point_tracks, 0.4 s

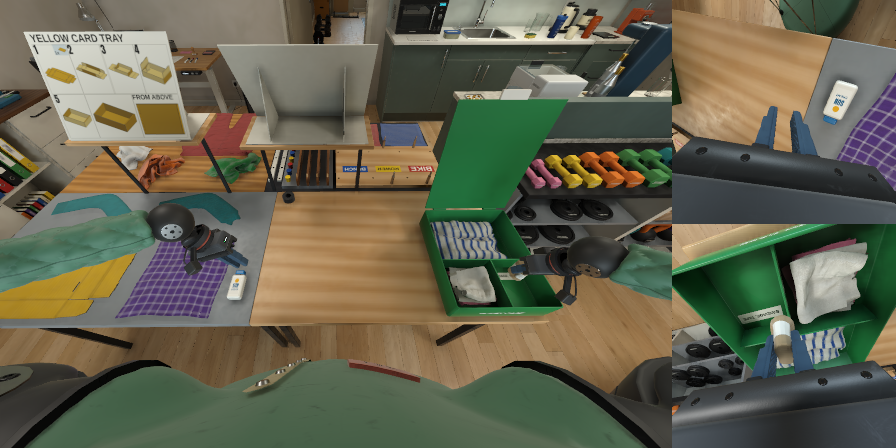R 554 137 673, 0 32 95, -100 0 0, 20. L -280 112 651, 43 55 71, -90 26 34, 20. Base. Head 0 52. Camera 764, 0 -61 -79
0: (556.9, 262.4, 0.559)
1: (526.2, 268.7, 0.673)
2: (512.8, 268.7, 0.673)
10: (203.9, 241.1, 0.566)
11: (233.7, 263.0, 0.658)
12: (244.1, 260.2, 0.645)
base: (0.000, 0.000, 0.000)
head: (0.002, 0.906)

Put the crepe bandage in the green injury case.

0: (575.5, 280.3, 0.565)
1: (541.4, 282.2, 0.680)
2: (528.5, 282.2, 0.680)
10: (203.9, 241.1, 0.566)
11: (233.7, 262.9, 0.658)
12: (244.1, 260.1, 0.645)
head: (0.000, 0.905)
